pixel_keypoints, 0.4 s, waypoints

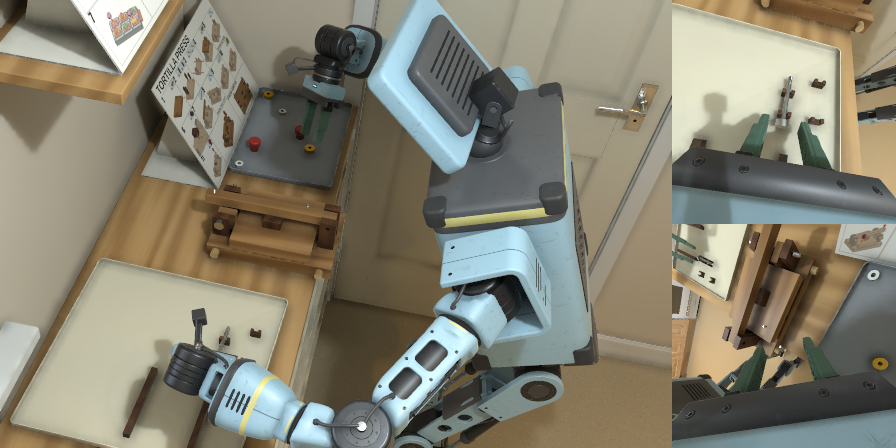R -54 -206 1883, -26 93 27, -50 -36 79, 52. L -235 257 1594, 5 7 100, 97 22 -7, 41. Base. Camera 1380, 10 -70 -71

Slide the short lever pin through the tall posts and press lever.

R489287500 L364718512391712511365703511 B500500500
